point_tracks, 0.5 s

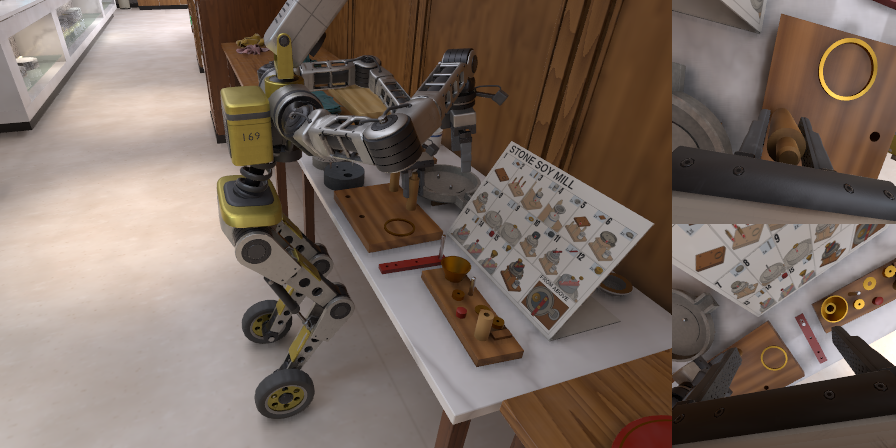R 291 -159 1023, 17 83 53, -5 54 -84, 110. L 226 -92 1280, 8 95 31, -95 16 -26, 34. Base. Camera 697, 1 -84 -54
0: (458.9, 104.7, 0.960)
1: (454.7, 144.0, 1.078)
2: (465.4, 166.9, 0.968)
10: (411.4, 150.4, 1.244)
11: (403.9, 192.8, 1.273)
12: (420.7, 190.1, 1.288)
base: (0.000, 0.000, 0.000)

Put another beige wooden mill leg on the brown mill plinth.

0: (459.0, 104.7, 0.960)
1: (454.8, 144.1, 1.078)
2: (465.5, 166.9, 0.968)
10: (412.2, 143.3, 1.232)
11: (402.9, 186.6, 1.260)
12: (423.2, 183.4, 1.277)
